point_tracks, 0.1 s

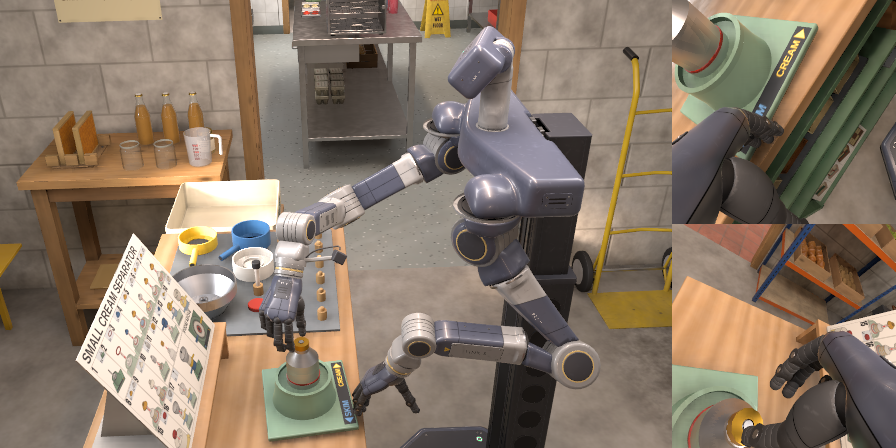R -96 246 1399, 2 87 49, -28 47 -84, 41, tips 29 6 126, 24 62 126, 6 62 125, -10 40 66, -21 39 60. L 115 394 1448, 24 87 42, 89 -4 -45, 96, tips 15 12 123, 21 -106 124, 4 -106 125, -13 -109 121, -28 -104 102. Base. Camera 1093, -2 -87 -49
0: (285.9, 293.1, 1.340)
1: (293.8, 331.4, 1.424)
2: (284.2, 349.3, 1.374)
3: (0.029, 0.006, 0.126)
4: (0.024, 0.062, 0.126)
5: (0.006, 0.062, 0.125)
6: (-0.010, 0.040, 0.066)
7: (-0.021, 0.039, 0.060)
10: (376.0, 361.3, 1.398)
11: (413.4, 407.2, 1.422)
12: (363.7, 402.6, 1.474)
13: (0.015, 0.012, 0.123)
14: (0.021, -0.106, 0.124)
15: (0.004, -0.106, 0.125)
16: (-0.013, -0.109, 0.121)
17: (-0.028, -0.104, 0.102)
base: (0.000, 0.000, 0.000)

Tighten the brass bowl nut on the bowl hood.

0: (285.0, 293.7, 1.339)
1: (291.6, 334.9, 1.414)
2: (285.2, 346.6, 1.381)
3: (0.018, 0.029, 0.125)
4: (0.024, 0.062, 0.125)
7: (-0.021, 0.040, 0.060)
10: (375.5, 362.0, 1.397)
11: (413.0, 407.8, 1.421)
12: (363.3, 403.2, 1.474)
